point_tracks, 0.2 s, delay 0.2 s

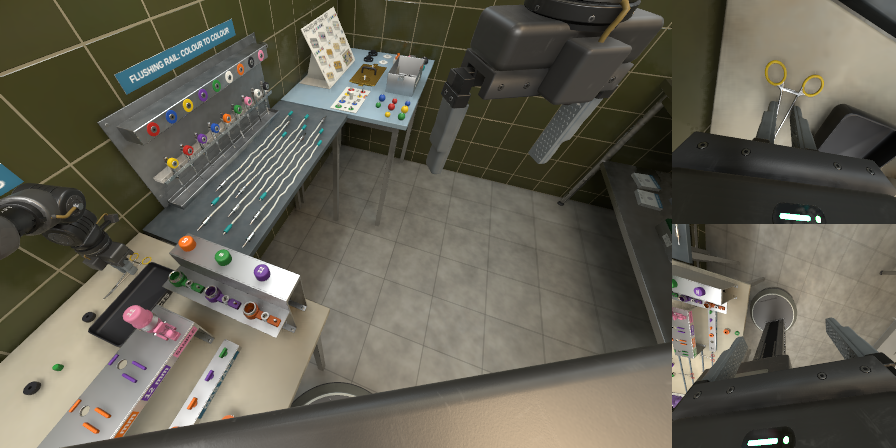R 164 -74 277, 0 61 79, 99 -11 9, 110. L -606 132 765, 0 61 79, 98 16 -12, 19. Base. Camera 697, 0 -61 -79
0: (571.0, 11.4, 0.183)
1: (431.1, 158.8, 0.272)
2: (546.4, 148.0, 0.283)
10: (97.4, 245.8, 0.670)
11: (132.8, 269.4, 0.762)
12: (121.0, 267.0, 0.767)
base: (0.000, 0.000, 0.000)

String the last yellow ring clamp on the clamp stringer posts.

0: (570.1, 11.2, 0.183)
1: (430.6, 158.6, 0.272)
2: (545.8, 147.8, 0.283)
10: (91.2, 241.0, 0.652)
11: (127.6, 265.6, 0.745)
12: (116.6, 263.4, 0.749)
